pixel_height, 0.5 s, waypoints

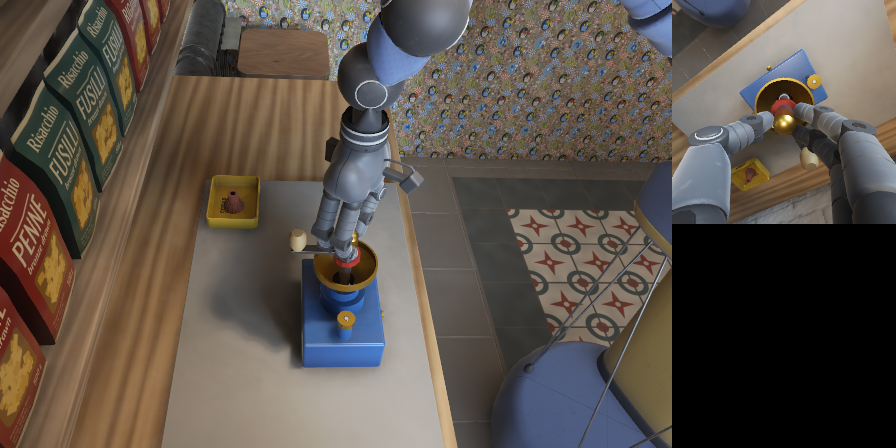R 63 603 559, 0 100 0, -54 0 -84, 23, tips 0 -24 177, 15 21 178, -15 21 178. Camera 843, 5 72 69, 100 -7 0

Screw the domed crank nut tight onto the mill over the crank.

R349233239500482500477t500531486i500477491m500476491
